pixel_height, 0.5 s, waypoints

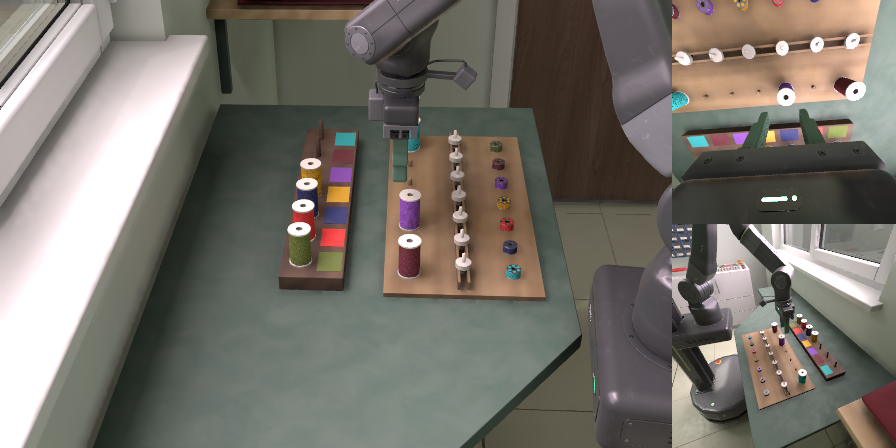R 77 700 1163, 0 100 0, -7 0 -100, 43. Camera 813, -1 57 82, 100 2 0

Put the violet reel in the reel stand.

R410178090500500500500
